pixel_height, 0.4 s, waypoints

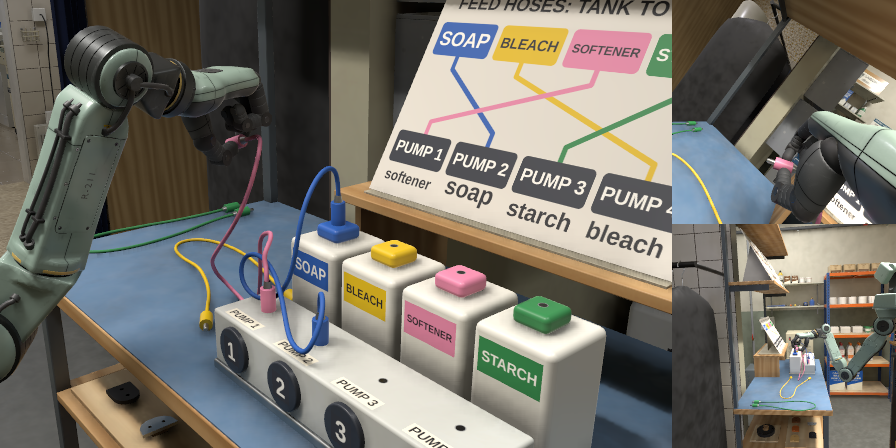R -127 214 948, 29 85 44, 46 -53 71, 3, tips 22 40 128, 25 69 130, 8 54 76, -14 51 68. Base. Camera 443, 0 32 95, 100 0 0

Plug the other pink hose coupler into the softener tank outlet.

R272141266484490456497t503521489i504482489m500500500r500500500 B500500500
